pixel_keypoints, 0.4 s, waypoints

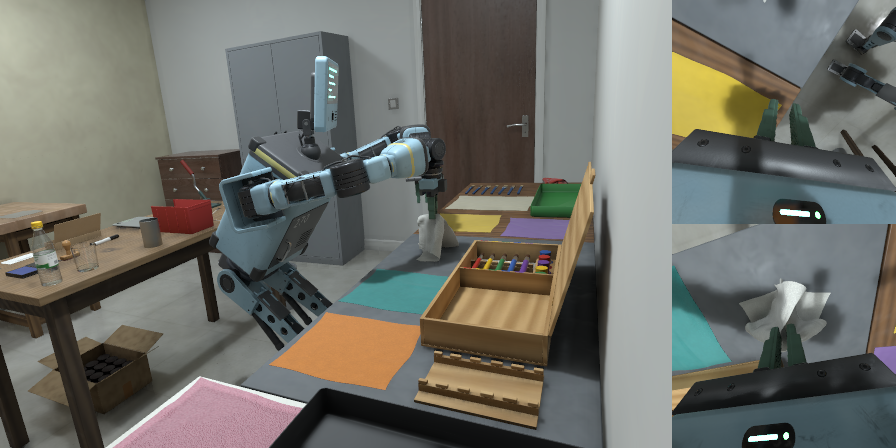R 311 -30 1474, 9 97 24, 47 -26 84, 10. L 318 -90 1688, 10 96 26, -97 4 23, 18. Base. Camera 495, -9 -96 -25

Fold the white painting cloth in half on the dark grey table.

R594414494594471497596469492 B500500500
